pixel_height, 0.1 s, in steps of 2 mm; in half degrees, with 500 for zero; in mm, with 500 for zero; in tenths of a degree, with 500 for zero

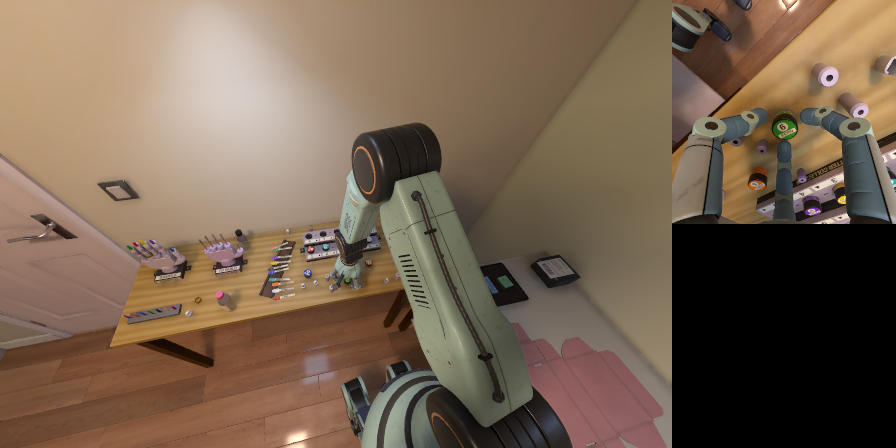R 43 789 380, 0 100 0, -53 0 85, 42, tips 0 -29 147, 25 14 146, -25 15 146. Base. Camera 1506, 0 77 63, 100 0 0

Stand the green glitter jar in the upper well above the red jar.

R347278359500500500498t500502500i498499500m502498500 B500500500
